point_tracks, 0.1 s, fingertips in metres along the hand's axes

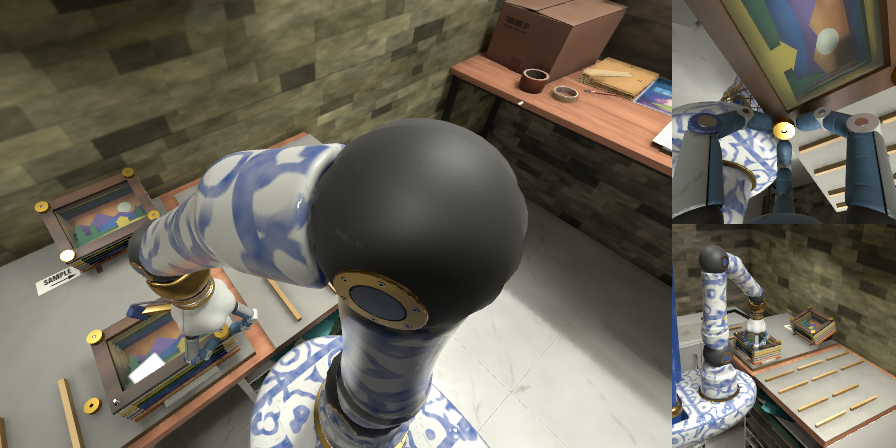R -200 190 575, -1 64 77, 34 -72 60, 30, tips 0 -23 132, 20 12 133, -20 12 132. Base. Camera 664, 0 -64 -77
0: (199.4, 299.9, 0.483)
1: (212.7, 344.8, 0.560)
2: (228.4, 318.7, 0.590)
3 thumb: (0.000, -0.023, 0.132)
4 index: (0.020, 0.012, 0.133)
5 middle: (-0.020, 0.012, 0.132)
base: (0.000, 0.000, 0.000)

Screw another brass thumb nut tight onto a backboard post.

0: (199.4, 299.5, 0.483)
1: (219.2, 345.7, 0.559)
2: (222.1, 317.5, 0.591)
3 thumb: (0.000, -0.023, 0.133)
